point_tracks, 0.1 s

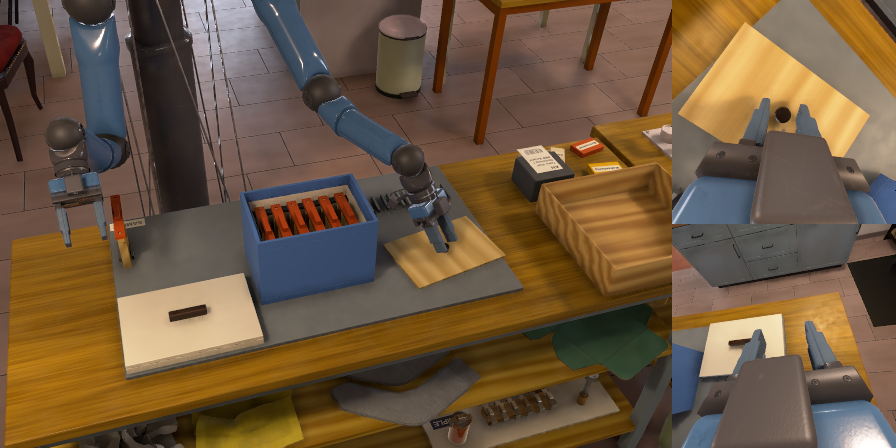R -496 25 1434, 27 93 -24, -94 20 -27, 58. L 263 43 1738, 43 86 28, -60 51 -62, 40. Base. Camera 1200, 2 -76 -65
0: (73.4, 179.9, 1.464)
1: (104.7, 231.3, 1.445)
2: (64.1, 239.5, 1.424)
10: (424.9, 197.8, 1.704)
11: (438.4, 247.7, 1.720)
12: (451.0, 234.7, 1.756)
base: (0.000, 0.000, 0.000)

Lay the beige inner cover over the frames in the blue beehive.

0: (73.4, 180.0, 1.464)
1: (104.7, 231.5, 1.445)
2: (64.1, 239.6, 1.424)
10: (424.5, 199.8, 1.708)
11: (442.2, 245.1, 1.736)
12: (446.4, 240.8, 1.748)
